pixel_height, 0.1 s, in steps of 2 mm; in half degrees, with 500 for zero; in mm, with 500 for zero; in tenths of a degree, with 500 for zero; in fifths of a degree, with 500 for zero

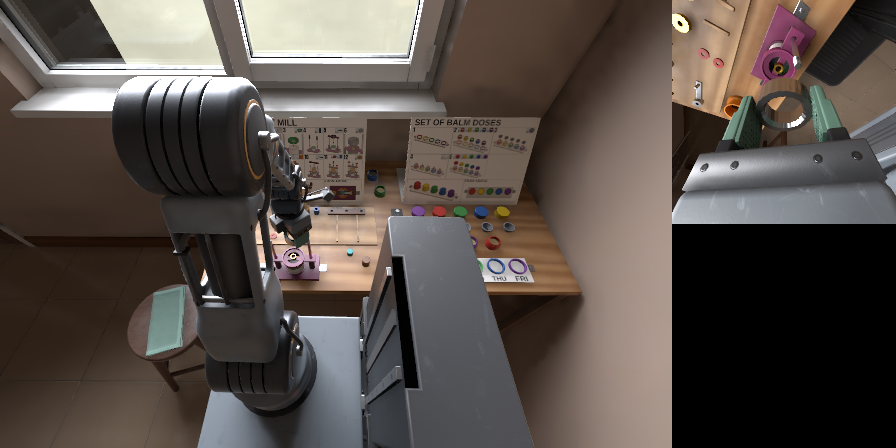R -107 612 411, 0 100 1, 64 1 -77, 55. Base. Head -89 54. Camera 1547, 0 81 58, 100 0 0

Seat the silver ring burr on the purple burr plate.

R294232468500500500490 B516500501
